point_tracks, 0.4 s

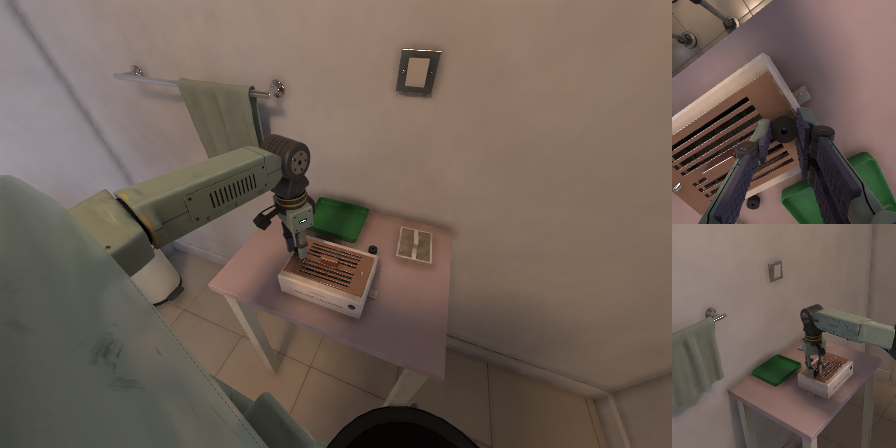R -93 59 605, 0 73 68, -59 -55 59, 25. Base. Camera 555, 0 -73 -68
0: (292.3, 209.5, 0.524)
1: (302.4, 252.2, 0.592)
2: (293.5, 241.2, 0.619)
base: (0.000, 0.000, 0.000)

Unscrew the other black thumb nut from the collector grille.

0: (292.2, 209.7, 0.524)
1: (296.9, 256.0, 0.583)
2: (298.7, 237.8, 0.627)
